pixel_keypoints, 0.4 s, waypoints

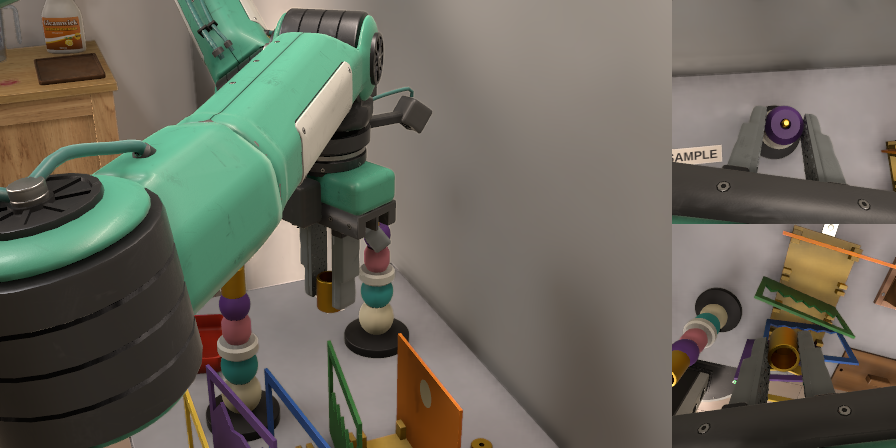R -5 56 781, 1 90 43, 72 29 -63, 23. L 44 9 995, 59 69 42, 12 44 -89, 29. Camera 590, -2 -90 -44

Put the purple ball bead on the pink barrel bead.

R490404500484586491501597510 L471398502539533494530495508
